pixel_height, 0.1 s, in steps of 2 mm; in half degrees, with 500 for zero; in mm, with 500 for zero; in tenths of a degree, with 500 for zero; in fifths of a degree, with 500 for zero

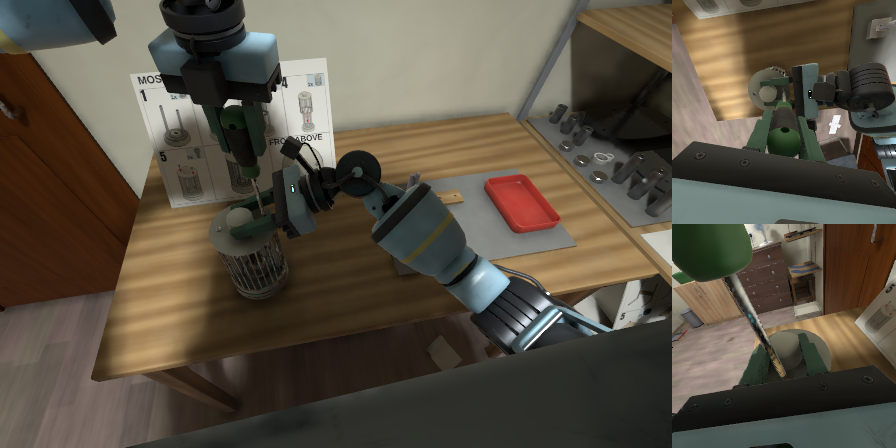R -159 394 314, -93 31 -18, -19 1 98, 40. L -118 241 318, -1 100 2, 99 1 -17, 32. Base. Head -12 52. Camera 1339, 0 79 61, 100 0 0

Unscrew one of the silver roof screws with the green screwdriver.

R239220473500500500461 L241141549500554500468 B500500500
